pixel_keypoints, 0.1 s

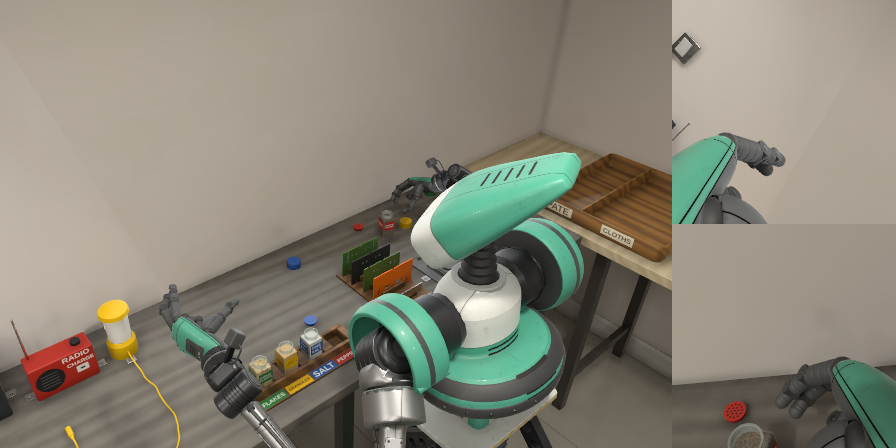R 208 -65 1912, -63 75 21, -35 -51 78, 60, tips 15 9 124, 24 84 125, 6 84 125, -10 40 66, -22 39 59. L -252 140 1120, 5 -57 82, 98 17 6, 96, tips 15 12 123, 23 -106 124, 6 -106 125, -10 -40 66, -21 -39 60. Base. Camera 1130, 0 -83 -56

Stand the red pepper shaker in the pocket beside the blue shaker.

R588425503569477503559459504t500500500i500500500m500500500r500500499l500500500 L351678500t500500500i499500500m500500500r500500500l500500500 B500500500
